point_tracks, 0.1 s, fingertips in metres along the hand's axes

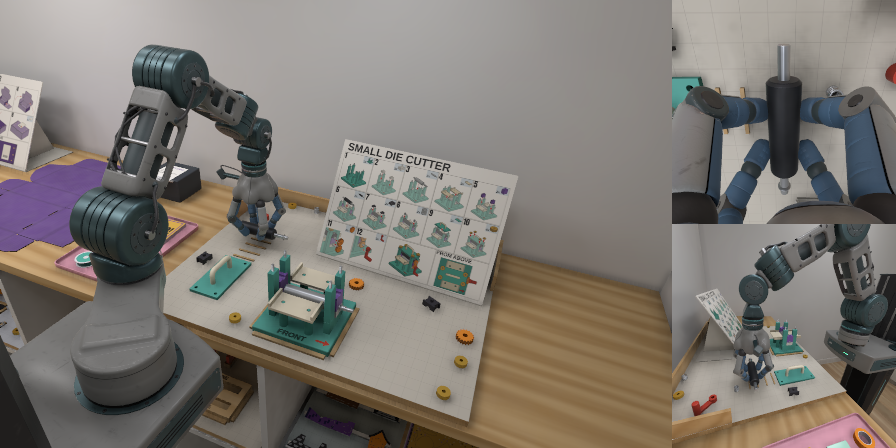R -202 11 1201, -4 85 52, 92 -17 35, 41, tips 0 -30 156, 30 0 156, 0 30 156, -30 0 156. Base. Camera 711, 5 -85 -52
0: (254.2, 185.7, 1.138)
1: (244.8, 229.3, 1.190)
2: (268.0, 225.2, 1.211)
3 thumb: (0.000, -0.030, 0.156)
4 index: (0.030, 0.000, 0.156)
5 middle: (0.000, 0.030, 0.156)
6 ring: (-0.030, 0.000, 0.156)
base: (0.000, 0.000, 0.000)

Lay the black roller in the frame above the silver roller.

0: (254.0, 180.2, 1.130)
1: (247.5, 223.8, 1.185)
2: (265.0, 220.8, 1.201)
3 thumb: (0.000, -0.011, 0.148)
4 index: (0.000, 0.000, 0.141)
5 middle: (0.000, 0.001, 0.141)
6 ring: (0.000, 0.000, 0.141)
